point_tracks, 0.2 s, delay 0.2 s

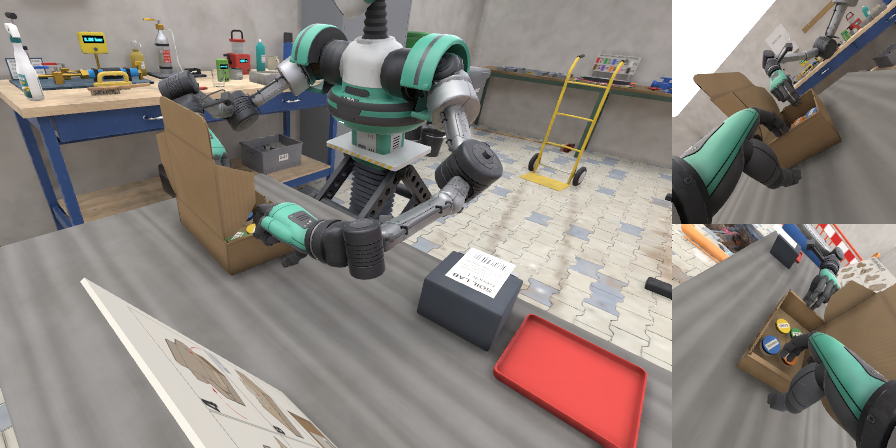R -270 -85 798, -7 87 49, 66 41 -63, 60, tips 15 9 124, 24 84 125, 6 84 125, -10 42 74, -22 39 59. L -108 35 633, -51 48 71, 54 83 -17, 61, tips 15 -9 124, 24 -84 126, 7 -86 126, -10 -40 66, -21 -39 60. Base. Camera 409, 7 -87 -49
0: (209.9, 132.4, 0.739)
1: (207.4, 179.5, 0.823)
2: (223.5, 191.7, 0.773)
3: (0.015, 0.009, 0.124)
4: (0.024, 0.084, 0.125)
5: (0.006, 0.084, 0.125)
6: (-0.010, 0.042, 0.074)
7: (-0.022, 0.039, 0.059)
10: (304.7, 208.3, 0.547)
11: (286.2, 261.6, 0.626)
12: (263.1, 223.8, 0.639)
13: (0.015, -0.009, 0.124)
14: (0.024, -0.084, 0.126)
15: (0.007, -0.086, 0.126)
16: (-0.010, -0.040, 0.066)
17: (-0.021, -0.039, 0.060)
base: (0.000, 0.000, 0.000)

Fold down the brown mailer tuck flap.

0: (206.5, 107.9, 0.700)
1: (207.3, 159.9, 0.787)
2: (217.7, 172.0, 0.729)
6: (-0.010, 0.041, 0.068)
10: (302.0, 216.6, 0.555)
11: (284.8, 266.5, 0.634)
12: (265.4, 237.3, 0.647)
13: (0.016, -0.009, 0.124)
14: (0.023, -0.074, 0.125)
15: (0.006, -0.066, 0.123)
16: (-0.010, -0.040, 0.065)
base: (0.000, 0.000, -0.001)
